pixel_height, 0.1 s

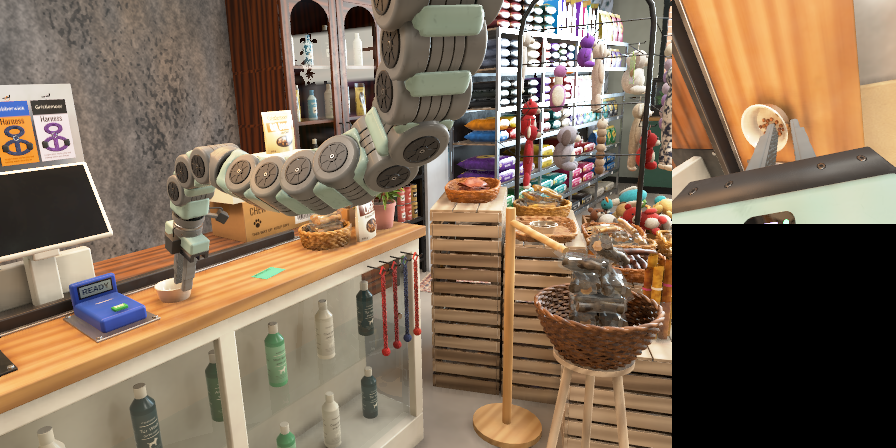R -390 397 1129, -27 93 26, 68 37 -63, 22. Base. Camera 607, -2 24 97, 100 6 0

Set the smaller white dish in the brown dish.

R182284201500500501478
